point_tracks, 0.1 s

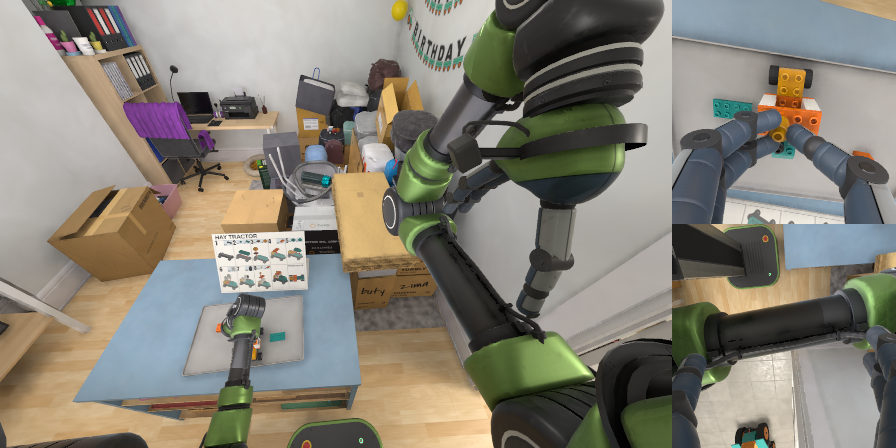R 180 23 266, 0 72 70, -8 -69 72, 126, tips 0 -75 146, 12 74 147, -12 74 147. L -324 419 818, 2 71 70, -98 14 -12, 4, tips 0 10 144, 12 -11 146, -12 -11 146. Base. Camera 1794, 0 -72 -70
0: (555.9, 145.1, 0.183)
1: (529.6, 300.2, 0.214)
2: (457.7, 203.3, 0.319)
3: (0.000, -0.075, 0.146)
4: (0.012, 0.074, 0.147)
5: (-0.012, 0.074, 0.147)
10: (235.1, 325.0, 0.734)
11: (242.5, 338.8, 0.817)
12: (249.2, 337.5, 0.819)
13: (0.000, 0.010, 0.144)
14: (0.012, -0.011, 0.146)
15: (-0.012, -0.011, 0.146)
base: (0.000, 0.000, 0.000)

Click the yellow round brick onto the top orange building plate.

0: (555.7, 145.2, 0.183)
1: (529.4, 300.2, 0.214)
2: (457.6, 203.3, 0.319)
10: (234.0, 327.0, 0.738)
11: (243.4, 340.0, 0.822)
12: (249.0, 338.8, 0.824)
13: (0.000, 0.002, 0.141)
14: (0.012, -0.004, 0.143)
15: (-0.012, -0.001, 0.142)
